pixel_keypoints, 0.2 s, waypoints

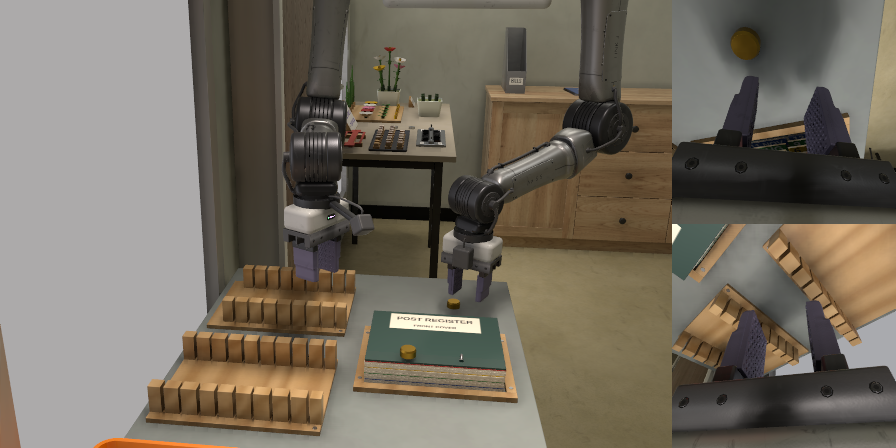R -28 66 1101, 0 95 32, -62 25 -74, 38. L 243 119 1314, -1 94 34, 82 20 -53, 43. Camera 593, 0 -95 -32

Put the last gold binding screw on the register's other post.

R480451500 L626504524638599525605589520
